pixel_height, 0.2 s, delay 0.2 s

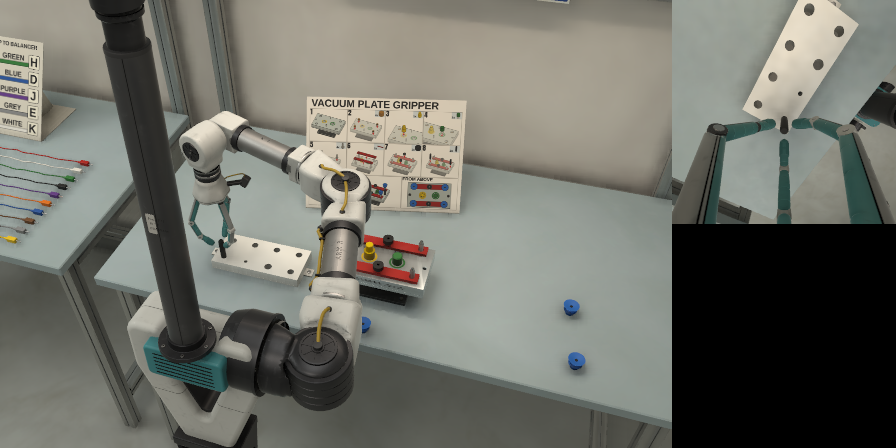R -310 1160 1190, 0 100 0, -30 0 -95, 29, tips 0 -21 200, 18 10 199, -18 11 200. Base. Camera 1246, -2 68 73, 100 2 0

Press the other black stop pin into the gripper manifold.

R222246058500499500488t500507500i496498500m505497500 B500500500
